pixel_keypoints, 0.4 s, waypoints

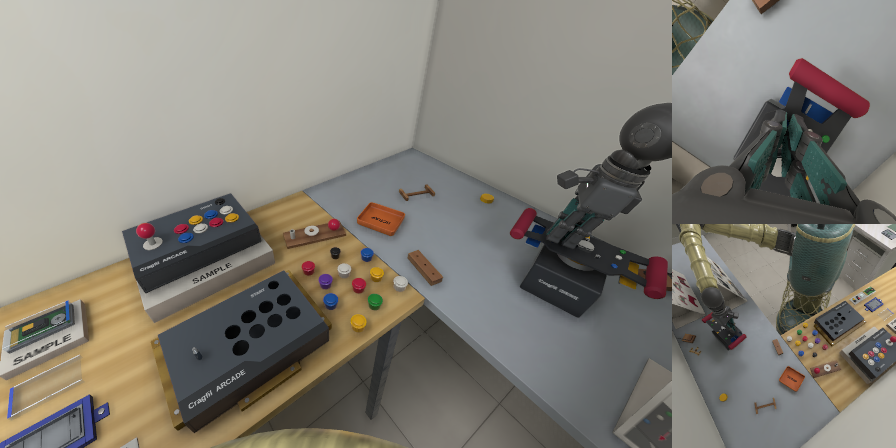R 477 23 621, -11 72 69, 47 -58 67, 7. Base. Camera 575, 0 -76 -65

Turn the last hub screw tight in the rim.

R768446501723519504728506505 B500500501
